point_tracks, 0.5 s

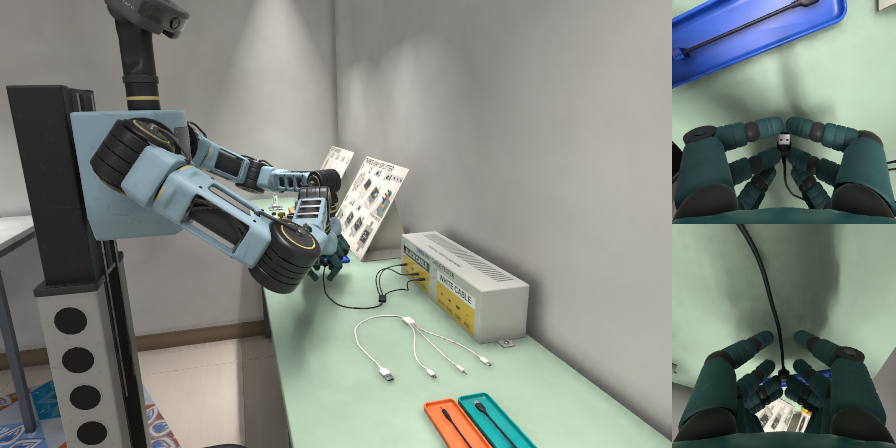R -32 120 1124, 7 77 63, -99 0 11, 20, tips 19 -18 131, 19 18 131, -19 18 131, -19 -18 131. L -25 107 1185, 3 97 24, 99 0 -12, 1, tips 19 9 108, 19 -8 107, -19 -10 110, -19 11 109. Base. Camera 430, -3 -97 -25
0: (318.0, 234.4, 1.048)
1: (330.2, 270.2, 1.121)
2: (314.6, 269.9, 1.126)
3: (0.019, -0.018, 0.131)
4: (0.019, 0.018, 0.131)
5: (-0.019, 0.018, 0.131)
6: (-0.019, -0.018, 0.131)
10: (324.3, 219.4, 1.156)
11: (329.7, 262.7, 1.184)
12: (321.9, 262.6, 1.187)
13: (0.019, 0.009, 0.108)
14: (0.019, -0.008, 0.107)
15: (-0.019, -0.010, 0.110)
16: (-0.019, 0.011, 0.109)
base: (0.000, 0.000, 0.000)

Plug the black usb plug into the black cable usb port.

0: (318.3, 234.9, 1.050)
1: (330.3, 270.5, 1.124)
2: (314.9, 270.3, 1.128)
10: (324.3, 219.4, 1.156)
11: (329.5, 262.7, 1.184)
12: (322.1, 262.6, 1.187)
13: (0.019, 0.010, 0.108)
14: (0.019, -0.009, 0.107)
15: (-0.019, -0.005, 0.107)
16: (-0.019, 0.006, 0.107)
